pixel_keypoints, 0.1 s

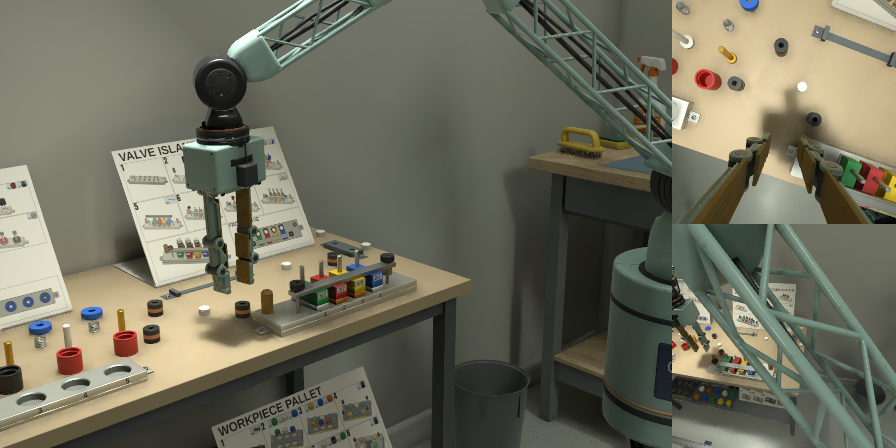R -181 89 1514, 3 96 29, 61 -25 75, 45. Base. Camera 621, -2 -96 -28

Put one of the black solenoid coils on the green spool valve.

R368487497364594493381576500
